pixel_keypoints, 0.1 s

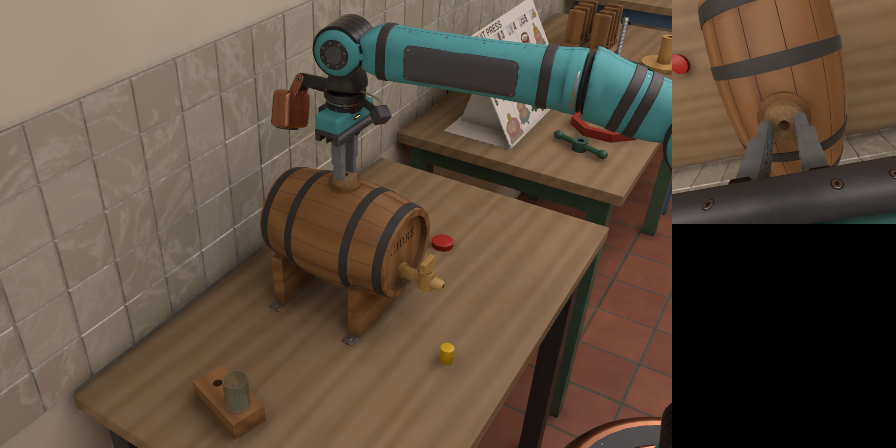R 16 -98 1252, 0 83 56, -56 46 -69, 24. Camera 898, -1 -83 -56

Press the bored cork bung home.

R504320495511407495497422495
